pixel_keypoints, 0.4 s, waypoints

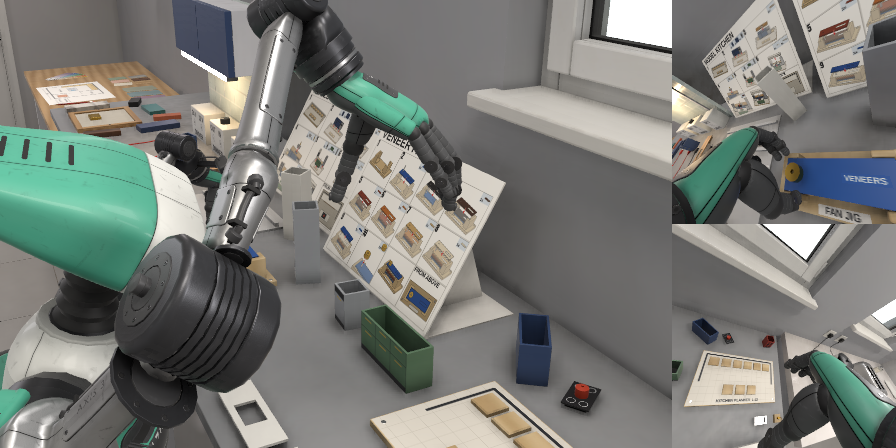R 60 -34 812, 1 92 38, 100 2 -7, 96, tips 15 -12 123, 21 106 124, 4 106 125, -13 107 122, -28 104 102. L -234 -2 1594, 1 92 39, -55 33 -77, 51, tips 15 -14 124, 24 -80 125, 6 -80 125, -10 -41 64, -22 -40 57. Base. Camera 685, -1 -92 -38

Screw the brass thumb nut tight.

R556285500501450500609452500 L377382477368474476393456479t500500500i500499500m500499500r500500502l500501501 B500500500
